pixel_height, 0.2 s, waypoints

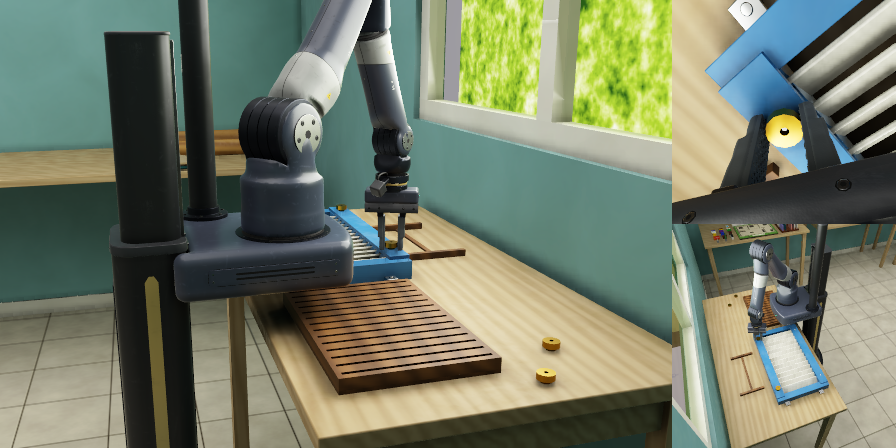R 116 413 1464, 0 100 0, -99 0 12, 27. Base. Camera 448, 0 24 97, 100 0 0

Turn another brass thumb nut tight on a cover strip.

R390243035500535500515 B500500500
